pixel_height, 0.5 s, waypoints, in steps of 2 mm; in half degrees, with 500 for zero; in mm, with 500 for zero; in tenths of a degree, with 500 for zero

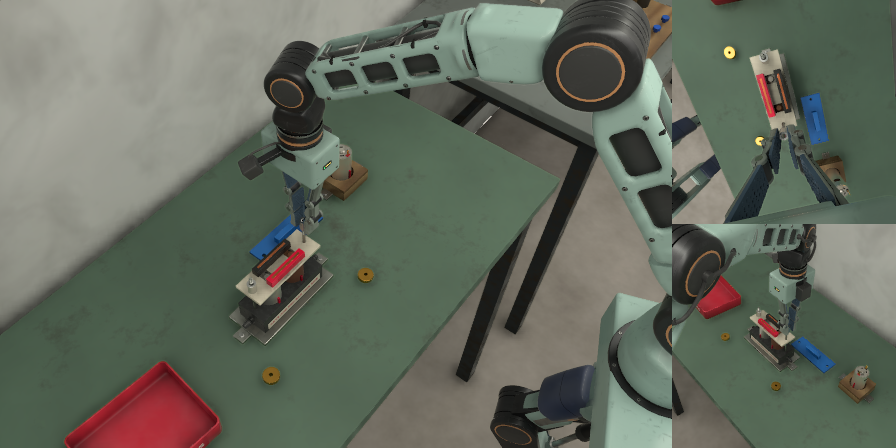R -45 826 660, 0 100 0, -78 0 63, 13. Base. Camera 1841, 0 79 62, 100 -1 0

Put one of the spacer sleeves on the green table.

R334208483500500500494 B500500500
